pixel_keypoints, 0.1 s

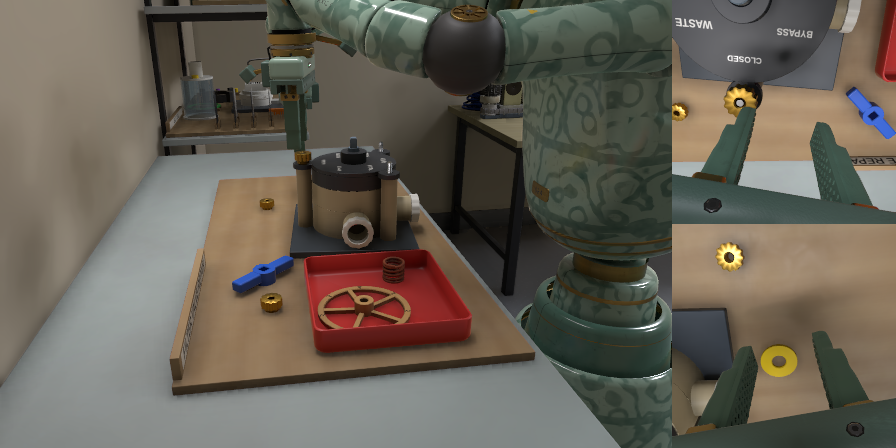R -76 -158 1054, 2 92 38, -23 -36 90, 44. L -60 -134 832, 3 92 38, -12 39 -92, 44. Base. Camera 372, -2 -93 -37

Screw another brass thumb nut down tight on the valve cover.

R441308486453407491437397482 L452253466462385468452370468
